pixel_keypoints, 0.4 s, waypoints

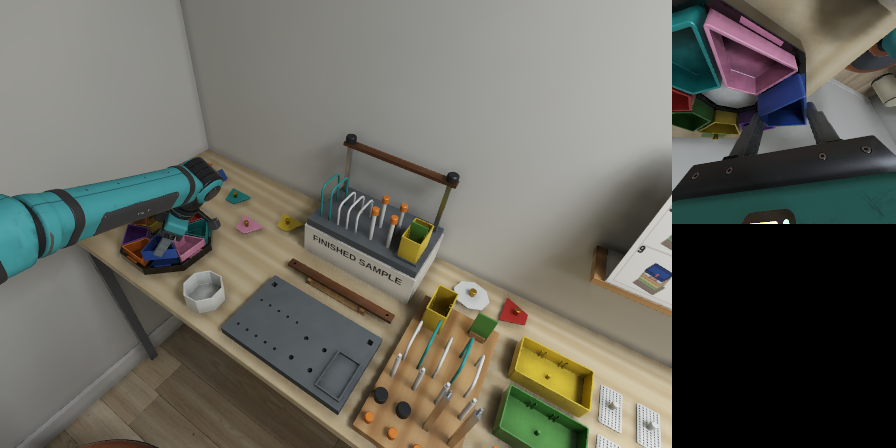R -450 47 918, -61 66 44, 20 67 -71, 58. Base. Camera 764, 7 -73 -68

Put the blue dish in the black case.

R347491519330522513326550522
